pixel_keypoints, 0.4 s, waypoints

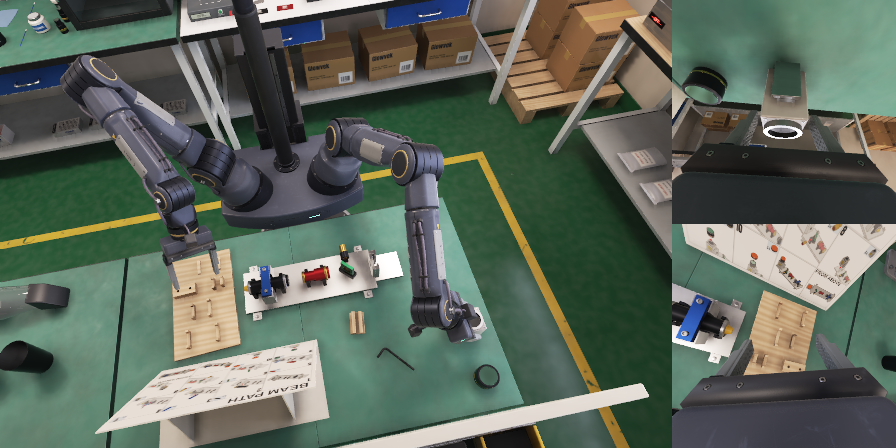R -353 132 958, 5 89 46, -80 31 -51, 90. L 335 244 955, 61 28 74, -20 -85 49, 74. Base. Camera 1049, -6 -49 -87

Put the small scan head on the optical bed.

R349514499 L613635500627627490635658510 B500500500
